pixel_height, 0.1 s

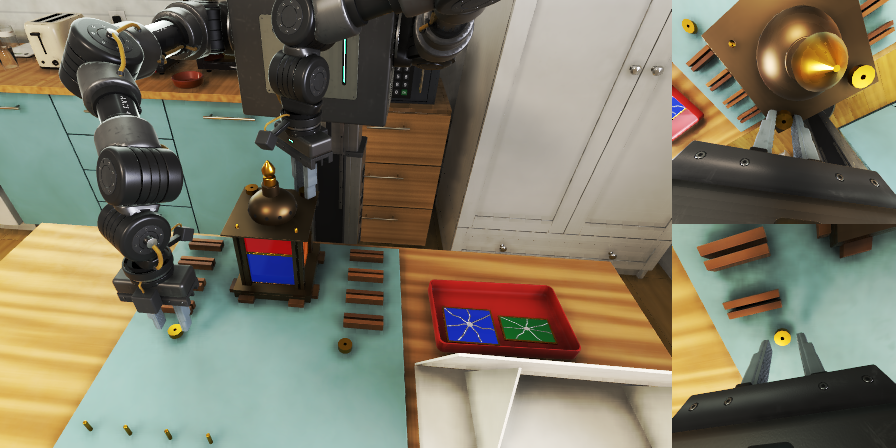R -277 560 424, 0 100 0, 100 0 -9, 36. L -56 416 625, 0 100 0, -63 0 78, 22. Base. Camera 610, 0 63 78, 100 -1 0

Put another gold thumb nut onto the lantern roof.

R172322045 L304187194500523500490 B500500500
